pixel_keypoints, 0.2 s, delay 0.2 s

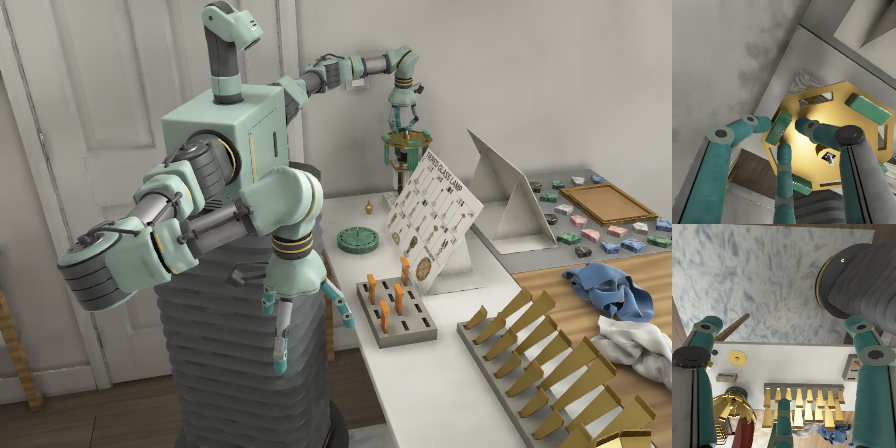R -59 168 927, 3 87 49, 28 -47 83, 142, tips 0 -82 147, 71 41 147, -71 41 147. L 225 -335 2013, 1 84 55, 95 17 -28, 31, tips 0 23 146, 22 -12 147, -20 -11 146. Base. Camera 969, -3 -87 -49

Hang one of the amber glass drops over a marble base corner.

R458562500444706500478611500i500500500 L565287485570338486558337484t500500500i499500500m499499500 B500500500
